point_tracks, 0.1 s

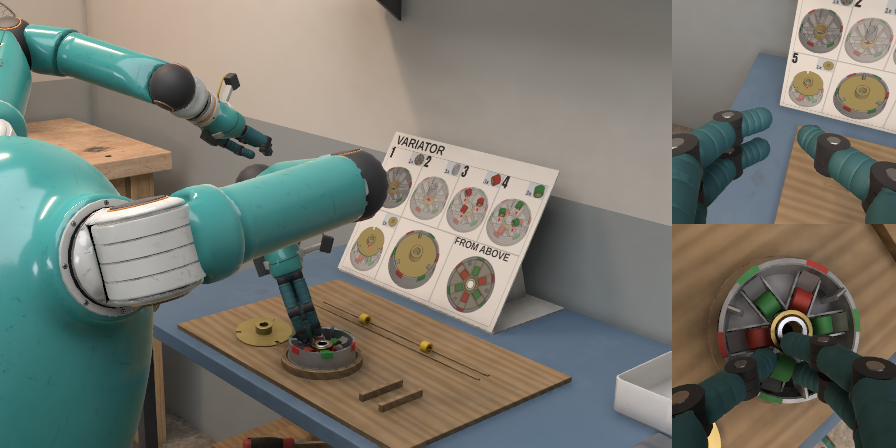R -43 163 1568, 33 94 9, 4 8 -100, 5, tips 0 -13 146, 12 6 146, -12 12 147. L -137 -132 1750, 51 35 79, 79 18 -59, 17, tips 0 18 146, 12 -16 147, -12 -17 147. Base. Camera 674, 0 -96 -29
0: (282.1, 255.1, 1.557)
1: (307.6, 325.5, 1.581)
2: (307.9, 328.5, 1.555)
3: (0.000, -0.013, 0.146)
4: (0.012, 0.006, 0.146)
5: (-0.012, 0.012, 0.147)
10: (215.3, 117.6, 1.655)
11: (264.6, 148.8, 1.739)
12: (248.9, 145.9, 1.760)
13: (0.000, 0.018, 0.146)
14: (0.012, -0.016, 0.147)
15: (-0.012, -0.017, 0.147)
base: (0.000, 0.000, 0.000)

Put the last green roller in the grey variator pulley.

0: (281.9, 256.3, 1.558)
1: (307.4, 326.9, 1.579)
2: (307.6, 329.2, 1.559)
3: (0.000, -0.011, 0.145)
5: (-0.012, 0.008, 0.146)
13: (0.000, 0.017, 0.146)
